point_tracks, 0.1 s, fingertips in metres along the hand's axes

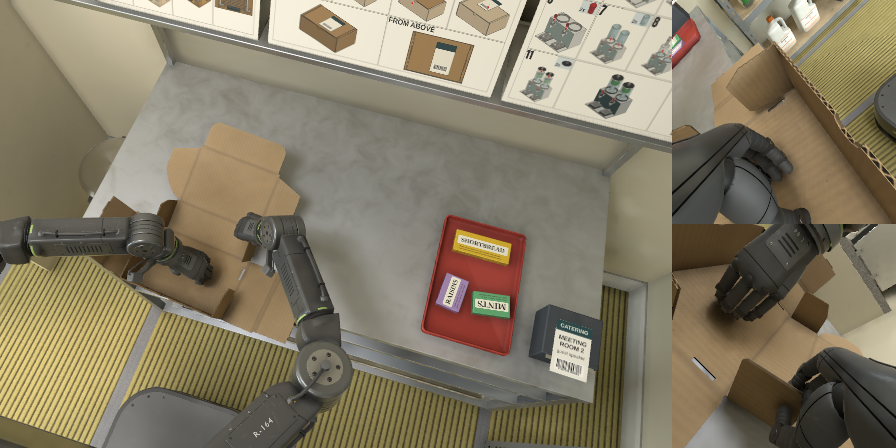R -189 40 1126, 5 26 96, -93 -35 14, 0, tips 14 35 89, 16 47 91, 6 38 53, -8 36 48, -18 35 43. L -341 120 1122, -31 30 90, -91 -36 -19, 35, tips 13 -15 104, 18 -62 106, 3 -63 105, -10 -64 102, -23 -65 92. Base. Camera 1829, 2 -39 -92
0: (241.8, 226.9, 1.011)
1: (257.6, 241.6, 1.125)
2: (249.8, 238.6, 1.128)
3 thumb: (0.014, 0.035, 0.089)
4 index: (0.016, 0.047, 0.091)
5 middle: (0.006, 0.038, 0.053)
6 ring: (-0.008, 0.036, 0.048)
7 little: (-0.018, 0.035, 0.043)
10: (189.5, 263.5, 1.013)
11: (176.0, 271.0, 1.116)
12: (199.2, 279.0, 1.127)
13 thumb: (0.013, -0.015, 0.104)
14 index: (0.018, -0.062, 0.106)
15 middle: (0.003, -0.063, 0.105)
16 ring: (-0.010, -0.064, 0.102)
17 little: (-0.023, -0.065, 0.092)
base: (0.000, 0.000, 0.000)

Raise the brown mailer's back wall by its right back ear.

0: (232.7, 242.1, 0.995)
1: (251.9, 249.2, 1.112)
2: (244.1, 246.1, 1.114)
3 thumb: (0.015, 0.037, 0.088)
4 index: (0.016, 0.044, 0.089)
5 middle: (0.006, 0.038, 0.052)
6 ring: (-0.008, 0.035, 0.048)
10: (190.0, 264.3, 1.023)
11: (174.5, 270.9, 1.124)
12: (199.4, 279.5, 1.137)
14 index: (0.017, -0.072, 0.107)
17 little: (-0.023, -0.066, 0.092)
